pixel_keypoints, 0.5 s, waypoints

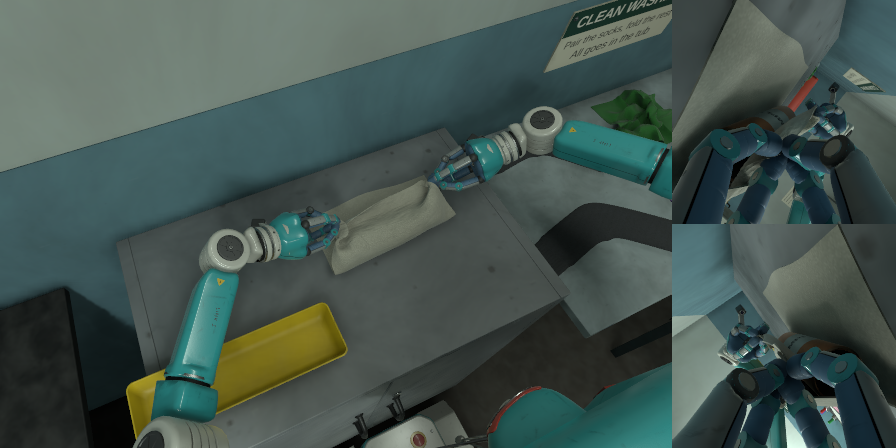R 195 -85 871, -89 42 16, 37 89 -26, 0, tips 0 -4 125, 12 0 121, 0 1 121, -7 0 127. L -7 0 825, 79 -23 57, -44 -85 27, 0, tips 0 7 122, 11 0 120, 0 -5 123, -9 0 123. Camera 771, 2 -51 -86

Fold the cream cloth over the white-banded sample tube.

R653388510593420509597432506t500532473i467500472m500468469r546500456 L435517510489485509493498507t500474479i469500474m500535465r537500466
